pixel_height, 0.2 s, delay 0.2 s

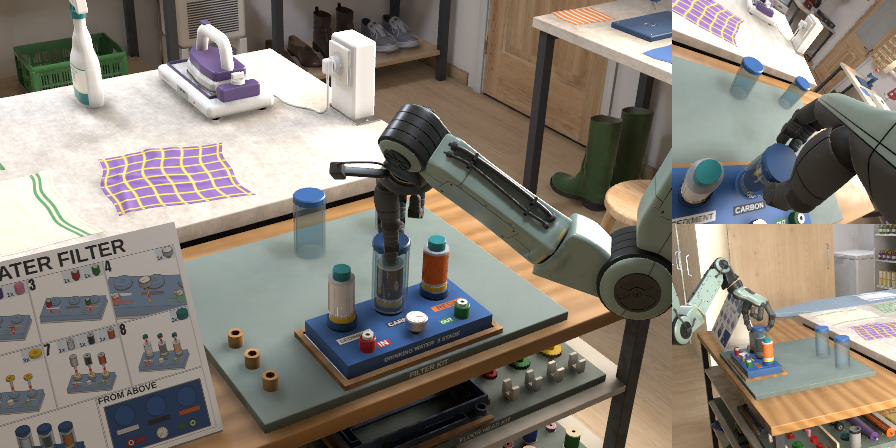R 87 747 1271, -1 100 2, 6 -1 100, 56, tips 19 20 149, 31 95 150, 8 96 150, -13 51 67. Base. Camera 927, 0 49 87, 100 0 0

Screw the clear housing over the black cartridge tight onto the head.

R391227199500500500508t500495500i500503500m500503500r500497509
